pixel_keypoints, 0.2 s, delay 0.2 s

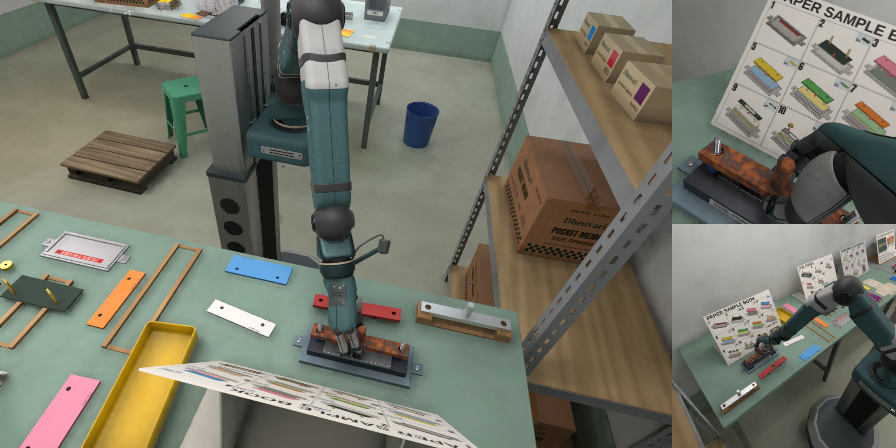R 43 223 761, 29 75 60, -22 66 -72, 20, tips 15 29 124, 23 64 125, 6 64 125. Base. Camera 740, 7 -73 -68

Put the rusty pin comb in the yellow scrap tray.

R506592461525647458522664471t503525491i498488496m499488495 B500500500
